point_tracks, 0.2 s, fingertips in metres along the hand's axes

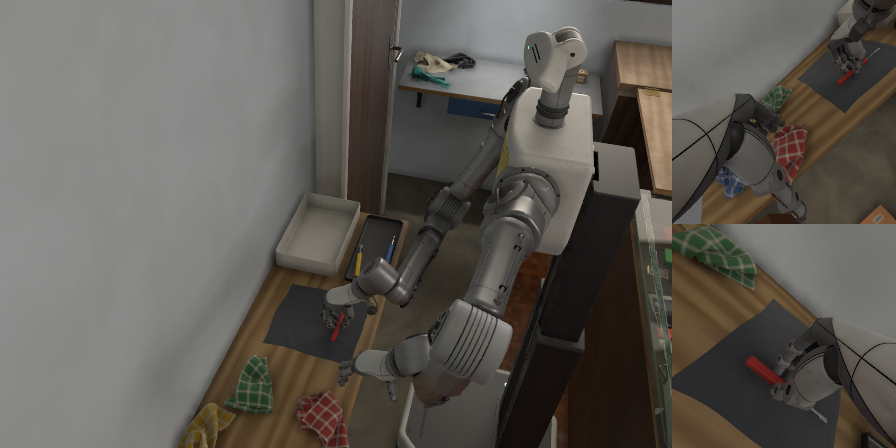R 3 284 1705, 0 75 66, -98 -13 14, 9, tips 16 35 135, 25 61 135, 6 60 136, -11 58 131. L 82 377 1410, -1 75 66, 90 30 -33, 104, tips 9 10 133, 25 -112 135, 6 -113 135, -11 -113 131. Base. Camera 1371, 1 -75 -66
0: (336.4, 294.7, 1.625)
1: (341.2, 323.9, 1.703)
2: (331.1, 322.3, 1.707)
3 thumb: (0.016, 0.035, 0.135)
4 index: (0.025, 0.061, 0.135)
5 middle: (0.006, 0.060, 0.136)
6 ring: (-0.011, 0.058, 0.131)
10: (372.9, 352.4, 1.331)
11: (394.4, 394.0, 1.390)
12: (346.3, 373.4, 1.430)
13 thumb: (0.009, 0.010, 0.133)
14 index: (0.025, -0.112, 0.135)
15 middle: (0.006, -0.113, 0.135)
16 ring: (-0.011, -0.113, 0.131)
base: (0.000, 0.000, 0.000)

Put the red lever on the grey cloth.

0: (336.1, 295.3, 1.629)
1: (339.4, 324.2, 1.707)
2: (332.5, 323.1, 1.710)
3 thumb: (0.018, 0.052, 0.129)
4 index: (0.024, 0.054, 0.132)
5 middle: (0.007, 0.054, 0.134)
6 ring: (-0.011, 0.055, 0.130)
10: (372.8, 352.5, 1.331)
11: (394.4, 394.0, 1.390)
12: (346.3, 373.4, 1.430)
